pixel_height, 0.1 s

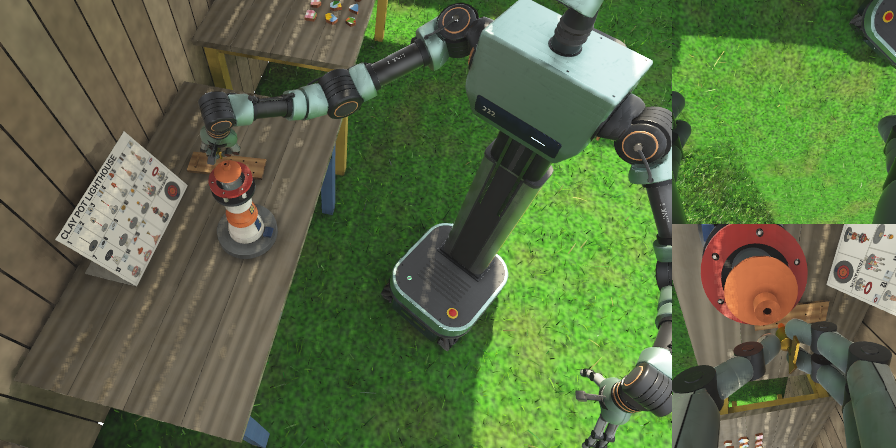R -310 997 798, -20 94 27, -97 -22 7, 3, tips 0 -11 145, 12 9 147, -12 9 146. L 571 1105 159, -1 100 0, 16 0 99, 126, tips 0 79 143, 12 -78 144, -12 -78 144. Base. Camera 1444, 0 87 50, 100 0 0

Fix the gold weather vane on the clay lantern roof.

R221152448500500500497t500504499i500496498m500499499 L588408339500500500500t500501500i500500501m500500501 B500500500
